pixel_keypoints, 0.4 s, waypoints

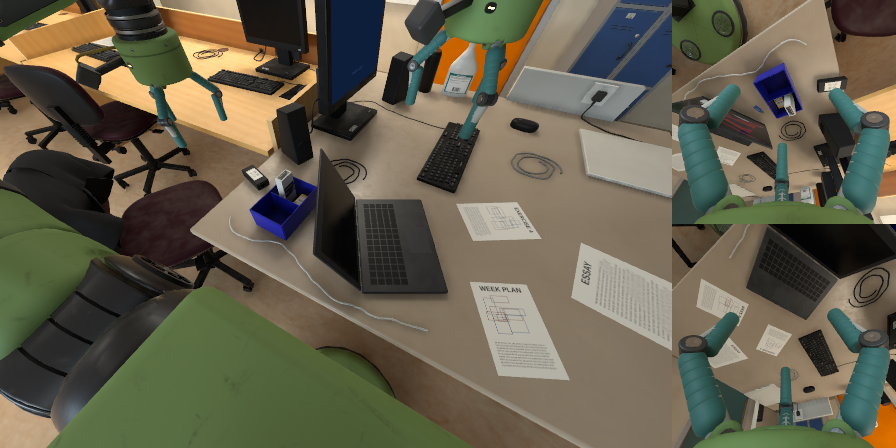R 162 -158 328, 0 59 81, -88 -38 28, 102. L -274 -185 444, 0 59 81, -88 -38 28, 102. Camera 586, 0 -59 -81

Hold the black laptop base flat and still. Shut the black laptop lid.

R661198555656377526574337534 L325256515344353512389373507
